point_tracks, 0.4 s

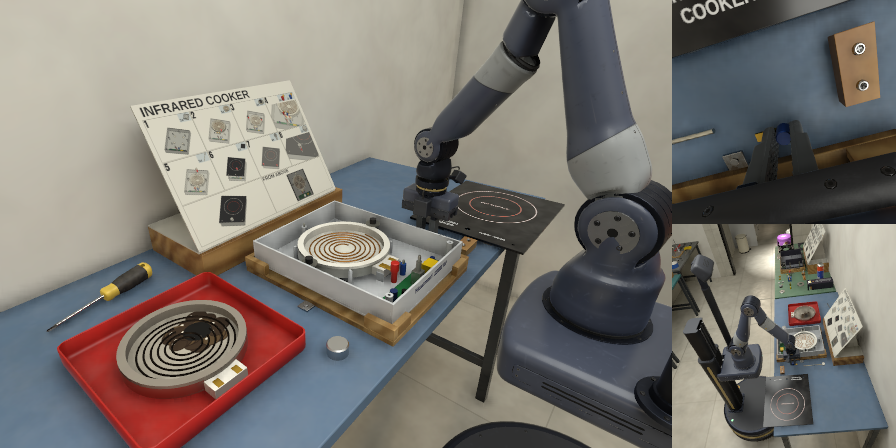R 203 38 947, 0 89 45, 78 28 -56, 15. Base. Camera 466, 0 -89 -45
0: (430.0, 190.3, 0.893)
1: (417.7, 237.2, 0.957)
2: (431.7, 242.0, 0.937)
base: (0.000, 0.000, 0.000)

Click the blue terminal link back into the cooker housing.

0: (429.9, 189.9, 0.894)
1: (420.5, 237.8, 0.953)
2: (428.4, 240.5, 0.942)
